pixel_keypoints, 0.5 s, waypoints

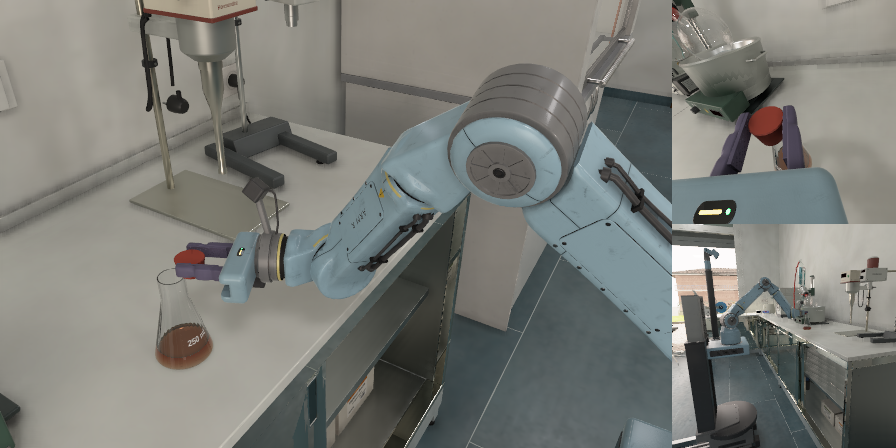R -188 38 774, -100 -5 8, 9 -53 85, 36. Camera 1510, 0 -85 -53

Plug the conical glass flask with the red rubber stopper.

R426545503333551507345522498
